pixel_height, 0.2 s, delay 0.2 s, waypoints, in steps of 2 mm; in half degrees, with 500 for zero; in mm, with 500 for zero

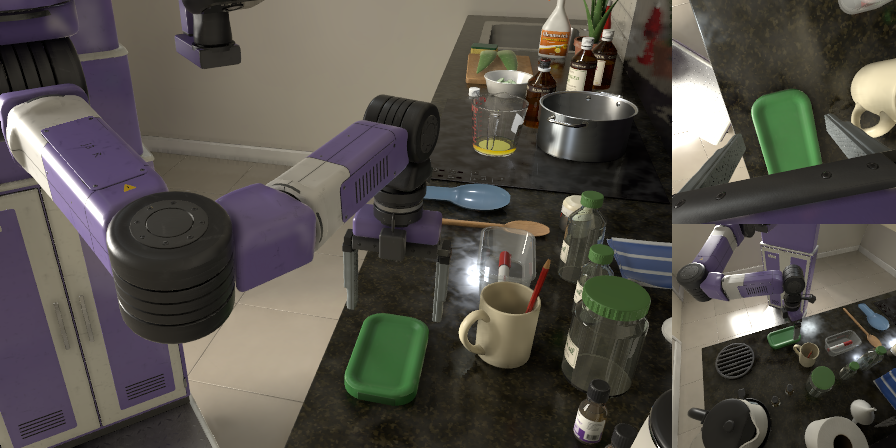R 79 526 712, 1 100 0, 97 -1 -26, 110. Camera 1507, 0 49 87, 100 1 0

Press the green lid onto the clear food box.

R388325485500500501500
